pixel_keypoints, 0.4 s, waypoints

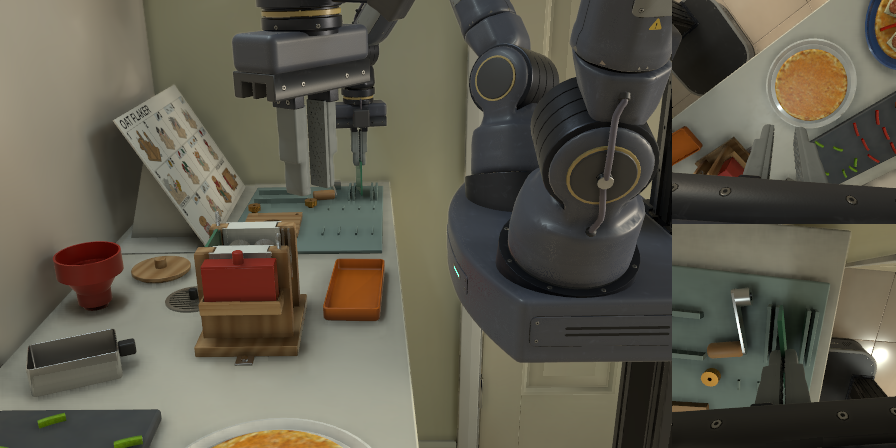R 49 -138 1464, 3 94 34, 99 -7 11, 2. L -22 -41 584, 4 94 34, -67 28 -69, 19. Base. Camera 1304, -4 -94 -34

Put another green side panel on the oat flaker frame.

R516284454514373456521373455 L466210499 B500500500
